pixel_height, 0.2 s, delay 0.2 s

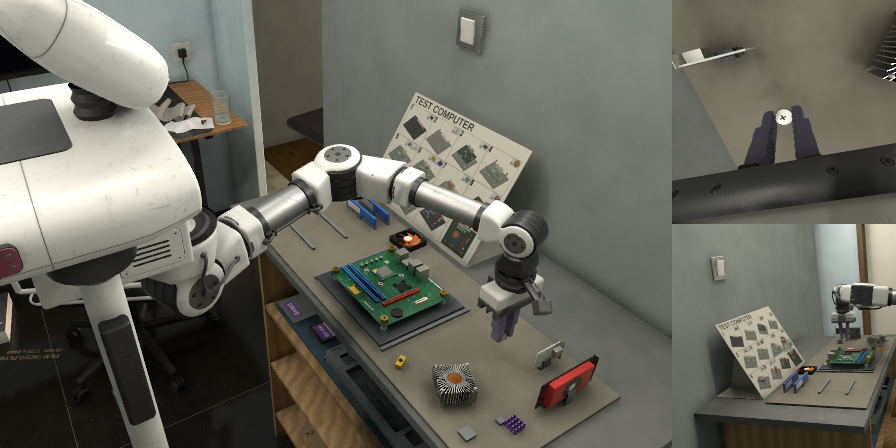R 309 767 796, 0 100 1, -85 1 -52, 18. Base. Camera 827, 0 55 84, 100 0 0

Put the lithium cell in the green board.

R448310079499500500495 B500500500
